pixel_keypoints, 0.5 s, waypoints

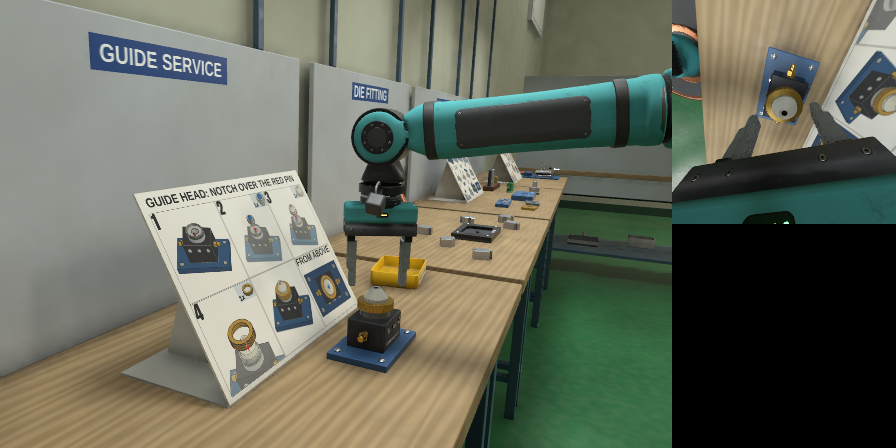R 66 86 834, -3 98 20, -100 -2 -6, 70. Camera 368, 3 -98 -20

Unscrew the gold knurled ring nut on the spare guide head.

R542500508566609508511608508
